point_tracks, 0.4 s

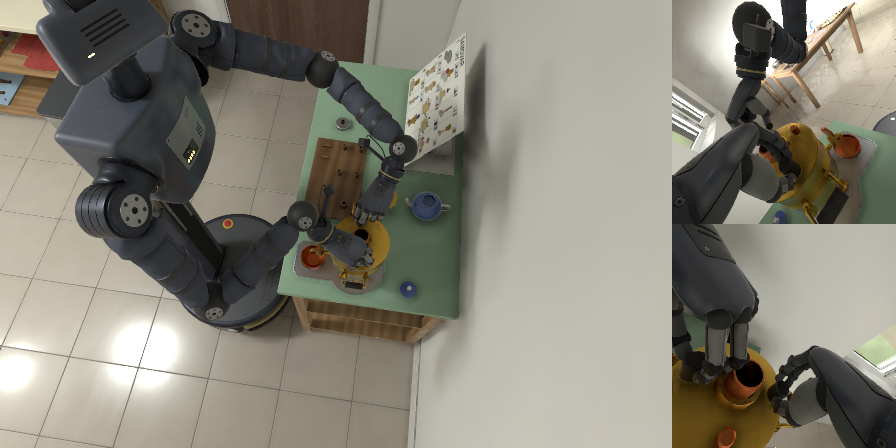R 57 90 1115, 18 47 87, 90 28 -34, 20, tips 15 30 124, 24 65 125, 6 65 125, -10 43 56, -22 42 51. L 79 -19 1166, -13 56 82, 52 -67 53, 20, tips 14 -30 124, 24 -65 125, 6 -65 125, -10 -43 56, -22 -42 51. Base. Camera 1313, 1 -40 -92
0: (349.7, 236.8, 1.012)
1: (349.5, 254.3, 1.122)
2: (363.2, 258.8, 1.109)
3: (0.015, 0.030, 0.124)
4: (0.024, 0.065, 0.125)
5: (0.006, 0.065, 0.125)
6: (-0.010, 0.043, 0.056)
7: (-0.022, 0.042, 0.051)
10: (371.8, 189.3, 1.068)
11: (366.7, 211.4, 1.177)
12: (359.8, 220.8, 1.156)
13: (0.014, -0.030, 0.124)
14: (0.024, -0.065, 0.125)
15: (0.006, -0.065, 0.125)
16: (-0.010, -0.043, 0.056)
17: (-0.022, -0.042, 0.051)
base: (0.000, 0.000, 0.000)

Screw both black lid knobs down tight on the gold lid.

0: (350.0, 237.4, 1.012)
1: (352.1, 255.5, 1.120)
2: (361.3, 258.3, 1.111)
3: (0.015, 0.031, 0.124)
7: (-0.021, 0.041, 0.052)
10: (371.7, 189.1, 1.068)
11: (365.5, 212.8, 1.174)
12: (361.0, 219.2, 1.159)
16: (-0.010, -0.042, 0.056)
